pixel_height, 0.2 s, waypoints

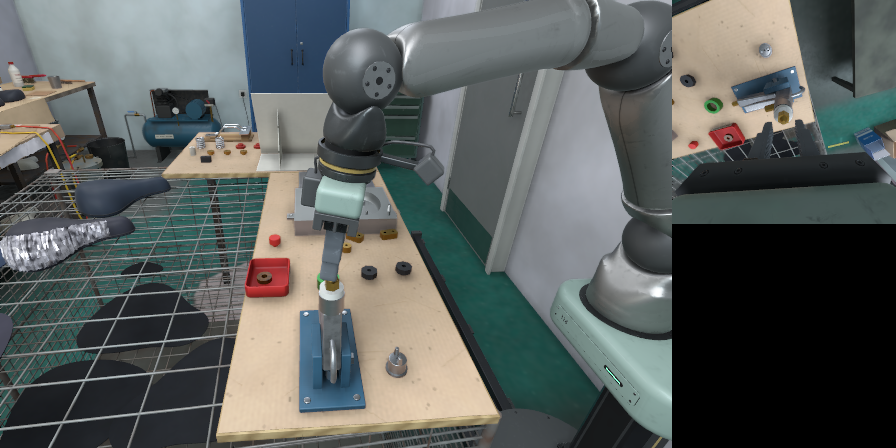R 0 268 381, -12 99 0, -13 -1 -99, 32. Base. Camera 494, 1 49 87, 100 -2 0

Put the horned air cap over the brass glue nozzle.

R337255231511454523508 B500500500
